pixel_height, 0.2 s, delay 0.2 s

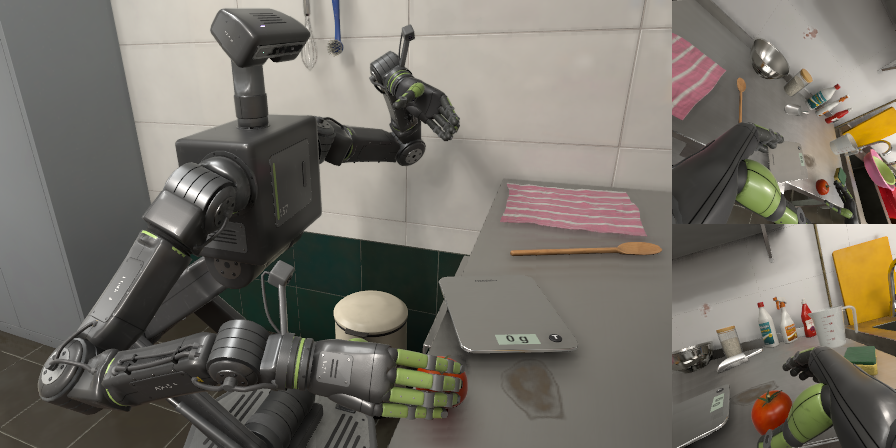R 88 398 490, 79 46 41, 59 -37 -71, 88, tips 15 -5 125, 21 98 125, 4 98 125, -12 100 122, -28 99 105. L 171 176 976, -23 25 -94, -93 -33 14, 96, tips 15 12 123, 21 -106 124, 4 -106 125, -13 -107 122, -28 -104 102. Camera 460, -2 38 92, 100 4 0

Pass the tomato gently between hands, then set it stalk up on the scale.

R437375036500500500499t500500500i500500500m500501499r500500500l500500500 L425113284
